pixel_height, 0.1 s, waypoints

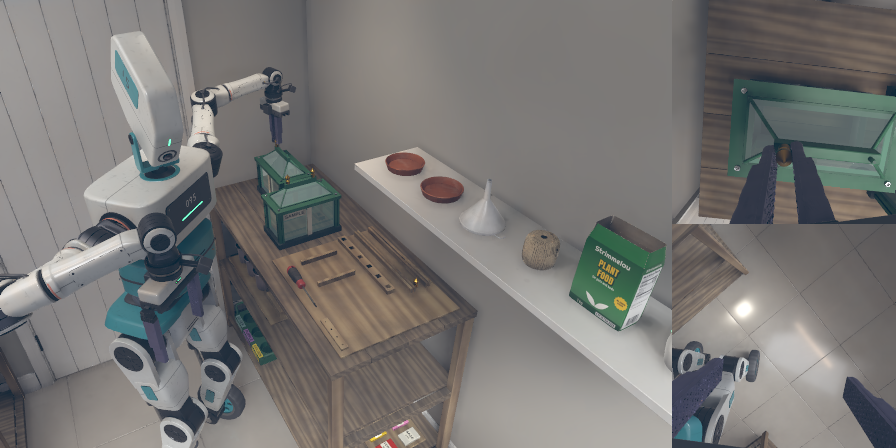R -332 817 797, 0 100 0, -32 0 -95, 128. L -240 906 1947, 0 100 0, 69 0 -72, 16. Base. Camera 1159, 0 56 83, 100 0 0

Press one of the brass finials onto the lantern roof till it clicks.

R179332342 L276140246500501500484 B500500500
